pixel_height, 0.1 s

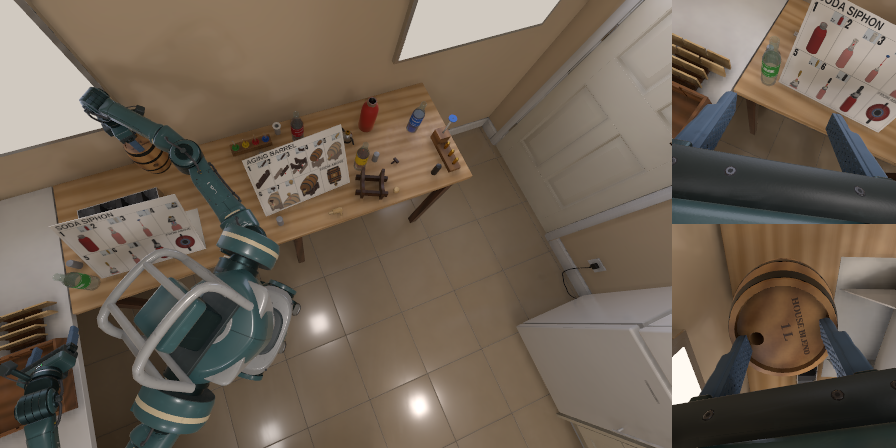R -630 1031 609, 2 100 0, 54 -1 -84, 69. L -712 1001 -52, -43 65 63, 82 0 57, 91. Base. Camera 1380, 7 95 29, 100 -7 0

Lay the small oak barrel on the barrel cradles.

R128139398500501501505 L055341379 B500500500
